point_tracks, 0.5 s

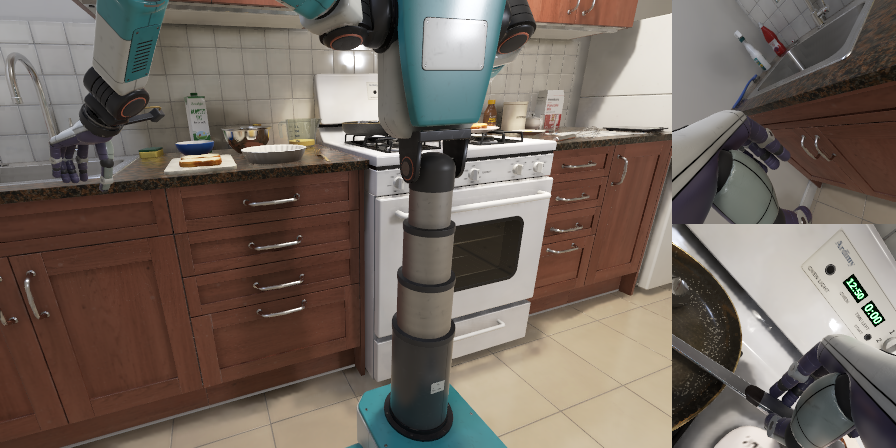R 303 -493 1503, 16 90 40, -33 -34 88, 14, tips 14 32 122, 24 60 122, 6 61 123, -8 29 64, -17 31 57. L -491 -88 696, -19 90 40, 91 31 -27, 50, tips 15 -15 122, 21 -80 123, 4 -80 122, -12 -81 119, -28 -82 106. Camera 1075, -3 -95 -32
0: (402.7, 79.9, 1.455)
1: (406.9, 109.6, 1.488)
2: (402.9, 109.3, 1.518)
3: (0.014, 0.032, 0.122)
4: (0.024, 0.060, 0.122)
5: (0.006, 0.061, 0.123)
6: (-0.008, 0.029, 0.064)
7: (-0.017, 0.031, 0.057)
10: (85.2, 118.7, 0.649)
11: (103.7, 184.3, 0.687)
12: (78.8, 174.5, 0.706)
13: (0.015, -0.015, 0.122)
14: (0.021, -0.080, 0.123)
15: (0.004, -0.080, 0.122)
16: (-0.012, -0.081, 0.119)
17: (-0.028, -0.082, 0.106)

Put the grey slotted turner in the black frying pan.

0: (403.7, 82.0, 1.459)
1: (406.0, 111.7, 1.498)
2: (403.6, 111.4, 1.516)
3: (0.016, 0.056, 0.112)
4: (0.023, 0.051, 0.120)
5: (0.006, 0.047, 0.116)
7: (-0.016, 0.031, 0.057)
10: (85.1, 118.7, 0.648)
11: (103.7, 184.4, 0.686)
12: (78.5, 174.6, 0.706)
14: (0.021, -0.081, 0.123)
17: (-0.027, -0.083, 0.106)
